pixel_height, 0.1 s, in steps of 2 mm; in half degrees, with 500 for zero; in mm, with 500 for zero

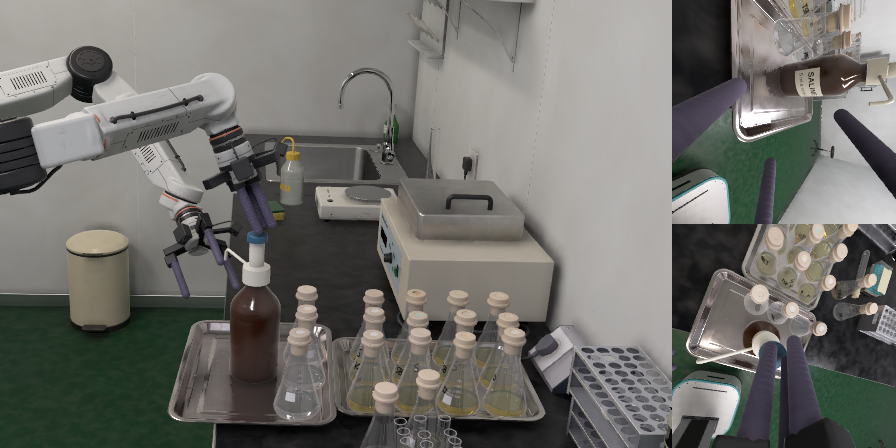R -104 530 1482, 42 90 -11, 87 -43 -23, 16. L -220 728 1674, 41 50 -76, 24 -87 -44, 116. Camera 1643, 2 33 94, 100 -5 0

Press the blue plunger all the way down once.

R263234547500500501502 L214279457500500500500
